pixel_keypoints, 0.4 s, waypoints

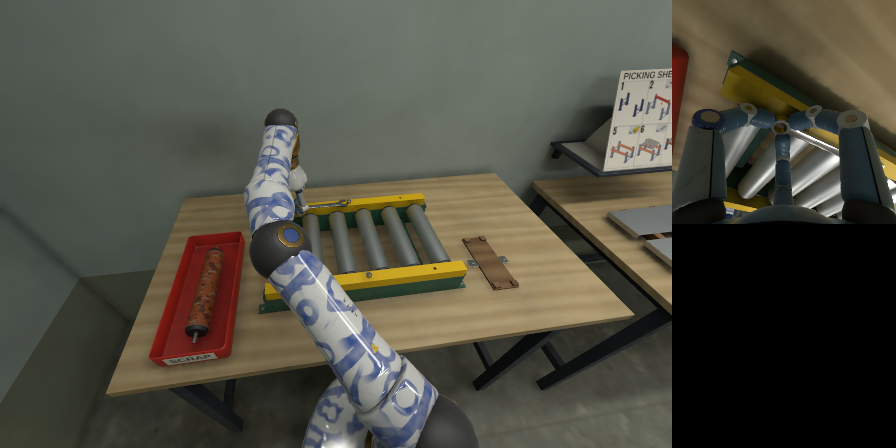R -122 -44 791, 0 71 70, 98 -13 13, 19, tips 0 -20 132, 12 7 131, -17 8 133. Base. Camera 619, 0 -71 -70

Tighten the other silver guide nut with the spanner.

R448422505449475506459473503t500501500i500499500m501500499 B500500500
